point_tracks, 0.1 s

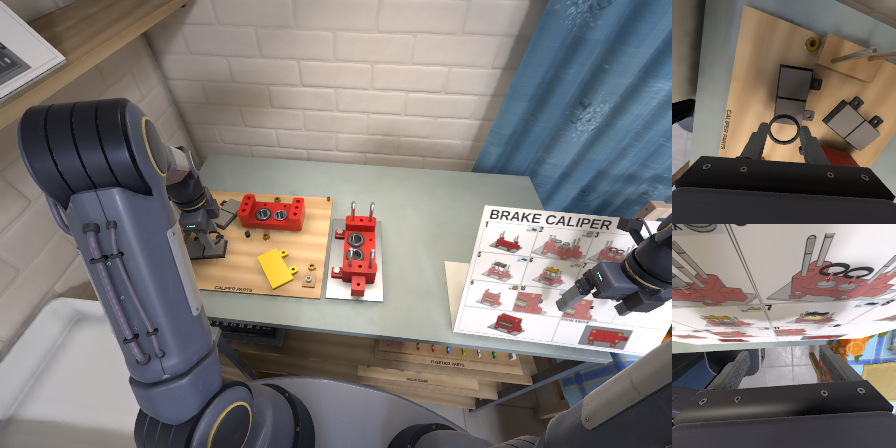R 493 158 569, 1 64 77, 100 6 -6, 100. L -317 30 751, 0 64 77, -14 -76 63, 45. Base. Head 12 50. Camera 1501, 0 -64 -77
0: (641.7, 274.0, 0.476)
1: (559.6, 303.1, 0.572)
2: (625.1, 307.9, 0.565)
10: (192.3, 202.0, 0.659)
11: (211.4, 225.0, 0.772)
12: (208.2, 245.3, 0.730)
base: (0.000, 0.000, 0.000)
head: (0.203, 0.878)

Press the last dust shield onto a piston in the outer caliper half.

0: (641.8, 274.0, 0.476)
1: (559.6, 303.2, 0.572)
2: (625.1, 307.9, 0.565)
10: (215.5, 190.5, 0.672)
11: (231.3, 216.1, 0.781)
12: (228.4, 232.6, 0.746)
